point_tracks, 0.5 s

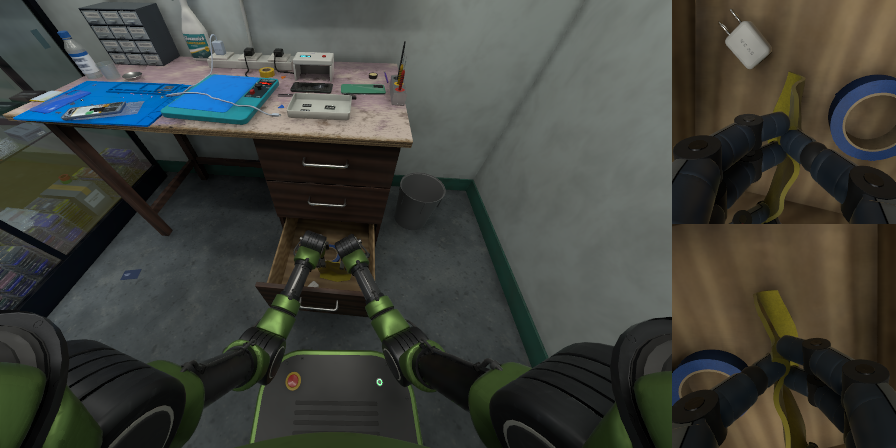R 40 178 963, -7 67 74, -22 71 -67, 0, tips 0 -6 146, 12 4 148, -12 5 147. L -62 166 961, 7 68 73, -2 -73 68, 0, tips 0 6 146, 12 -5 147, -12 -4 148. Base. Head 1 52. Camera 995, 0 -62 -79
0: (347.7, 248.1, 0.874)
1: (344.9, 262.6, 0.970)
2: (344.0, 266.5, 0.956)
3: (0.000, -0.006, 0.146)
4: (0.012, 0.004, 0.148)
5: (-0.012, 0.005, 0.147)
10: (317.1, 244.6, 0.874)
11: (320.7, 259.7, 0.968)
12: (320.6, 263.6, 0.955)
13: (0.000, 0.006, 0.146)
14: (0.012, -0.005, 0.147)
15: (-0.012, -0.004, 0.148)
base: (0.000, 0.000, 0.000)
head: (0.011, 0.904)

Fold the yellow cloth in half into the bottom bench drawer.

0: (347.8, 247.5, 0.936)
1: (345.1, 261.0, 1.032)
2: (344.3, 264.7, 1.018)
3: (0.000, 0.005, 0.141)
4: (0.012, -0.005, 0.144)
5: (-0.012, -0.002, 0.144)
10: (319.0, 244.1, 0.936)
11: (322.2, 258.2, 1.030)
12: (322.2, 261.9, 1.017)
13: (0.000, -0.005, 0.141)
14: (0.012, 0.002, 0.144)
15: (-0.012, 0.005, 0.143)
head: (0.012, 0.904)
